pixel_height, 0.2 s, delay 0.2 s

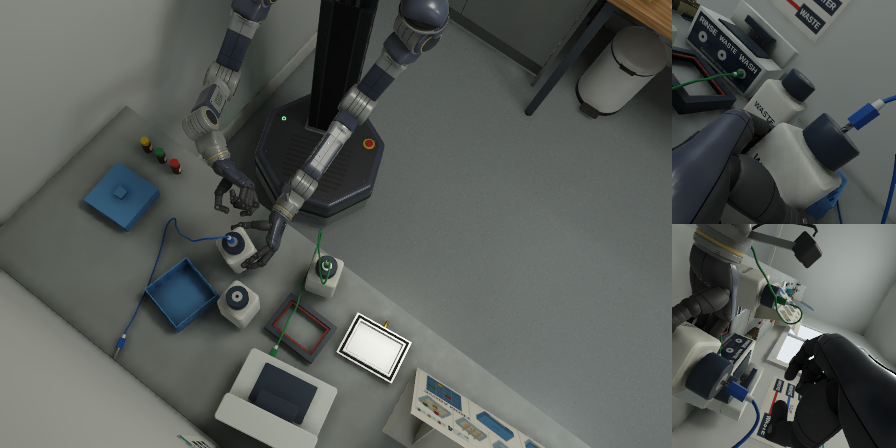R -115 1403 517, -14 37 -92, 99 0 -15, 14, tips 17 27 106, 17 67 108, 6 44 74, -10 40 66, -21 39 59. L -103 1555 487, -93 21 -31, -32 0 95, 90, tips 16 9 123, 20 -98 127, 3 -93 126, -12 -95 122, -28 -96 106. Base. Camera 1652, 9 94 34, 100 -10 0

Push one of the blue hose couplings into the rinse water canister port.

R236221226500499500501t500500500i499500500m500500500r500500500l500500499 L240250089499498500485t498475503i500508502m502509500r500499500l501501501 B500500500
